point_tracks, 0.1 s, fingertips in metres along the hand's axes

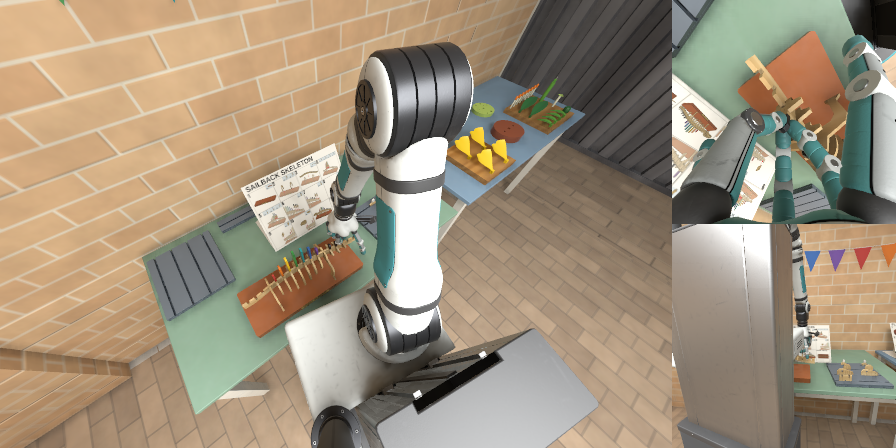R 20 49 876, -2 54 84, -82 48 -33, 3, tips 0 -9 146, 89 -29 145, 5 8 147, -7 8 147, -90 -29 145. Base. Camera 913, 0 -56 -83
0: (342.1, 218.0, 0.775)
1: (343.1, 234.8, 0.879)
2: (337.9, 238.0, 0.872)
3 thumb: (0.000, -0.009, 0.146)
4 index: (0.089, -0.029, 0.145)
5 middle: (0.005, 0.008, 0.147)
6 ring: (-0.007, 0.008, 0.147)
7 little: (-0.090, -0.029, 0.145)
base: (0.000, 0.000, 0.000)

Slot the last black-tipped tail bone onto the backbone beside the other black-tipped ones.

0: (342.1, 219.1, 0.779)
1: (342.7, 235.9, 0.884)
2: (338.3, 238.6, 0.877)
3 thumb: (0.000, 0.004, 0.138)
4 index: (0.090, -0.029, 0.145)
5 middle: (-0.004, -0.007, 0.135)
6 ring: (-0.002, 0.000, 0.142)
7 little: (-0.089, -0.029, 0.145)
